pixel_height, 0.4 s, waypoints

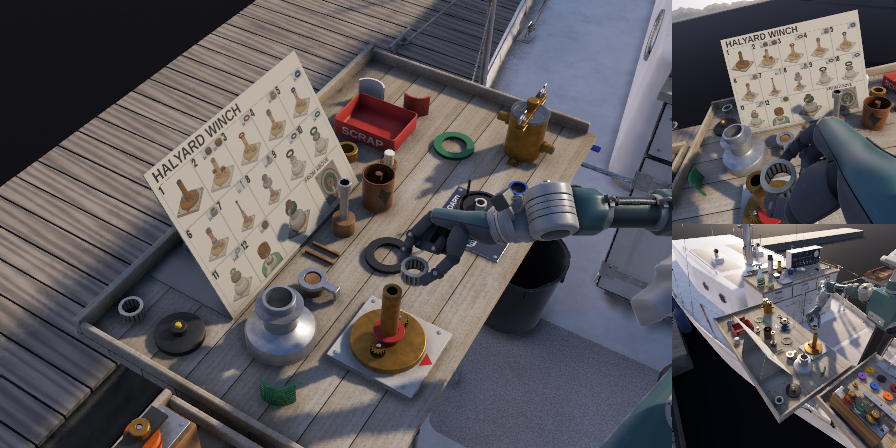R 135 919 823, -60 69 -41, -57 -1 82, 24, tips 15 19 124, 15 71 125, 6 45 63, -10 42 56, -22 42 51. Base. Camera 1094, 1 71 71, 100 -1 0

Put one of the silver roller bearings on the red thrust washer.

R395276176500492500485t500515497i502485497m500499500r500500501l501500500 B500500500
